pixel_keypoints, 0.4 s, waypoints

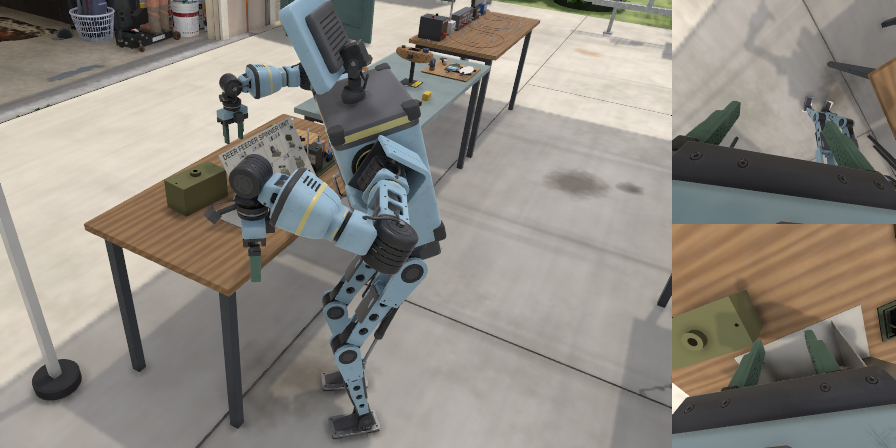R -389 -328 2123, -5 83 55, 68 -38 63, 54. L -179 77 1223, -5 83 55, -17 -55 82, 110. Base. Camera 1134, 5 -83 -55

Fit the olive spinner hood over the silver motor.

R361355462356405462371396464 L416483500 B500500500
